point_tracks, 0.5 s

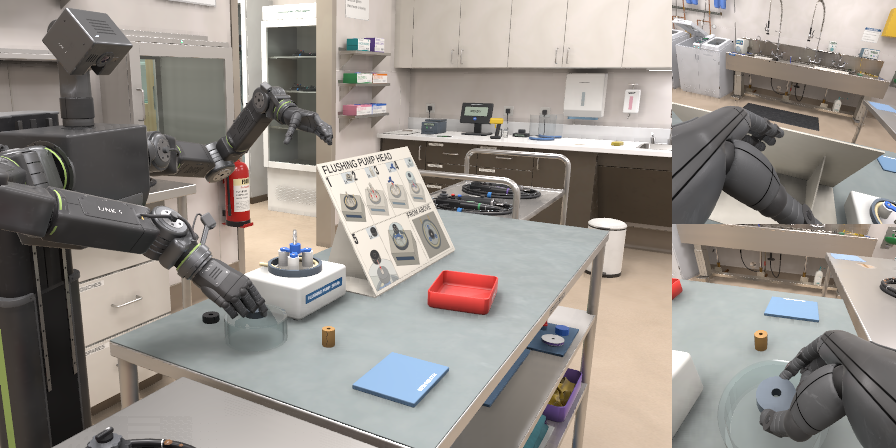R -141 145 1047, 39 70 60, 73 16 -67, 19, tips 13 18 104, 13 62 105, 5 37 58, -8 34 53, -17 33 48. L -68 -205 1461, 6 78 -62, -99 12 6, 81, tips 13 10 103, 18 -89 104, 3 -89 105, -11 -90 102, -24 -88 86. Base. Camera 1345, 1 -97 -24
0: (217.3, 261.3, 0.975)
1: (245.7, 304.4, 1.060)
2: (260.3, 310.2, 1.034)
3: (0.013, 0.018, 0.104)
4: (0.013, 0.062, 0.105)
5: (0.005, 0.037, 0.058)
6: (-0.008, 0.034, 0.053)
7: (-0.017, 0.033, 0.048)
10: (305.2, 104.2, 1.536)
11: (285.7, 139.9, 1.464)
12: (327.3, 134.5, 1.458)
13: (0.013, 0.010, 0.103)
14: (0.018, -0.089, 0.104)
15: (0.003, -0.089, 0.105)
16: (-0.011, -0.090, 0.102)
17: (-0.024, -0.088, 0.086)
base: (0.000, 0.000, 0.000)

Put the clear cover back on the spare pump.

0: (218.6, 225.5, 0.969)
1: (249.5, 272.6, 1.050)
2: (258.8, 275.8, 1.033)
3: (0.014, 0.035, 0.100)
4: (0.015, 0.044, 0.101)
5: (0.005, 0.037, 0.054)
6: (-0.008, 0.034, 0.049)
7: (-0.018, 0.033, 0.044)
10: (305.2, 104.3, 1.536)
11: (285.8, 140.0, 1.464)
12: (327.3, 134.6, 1.458)
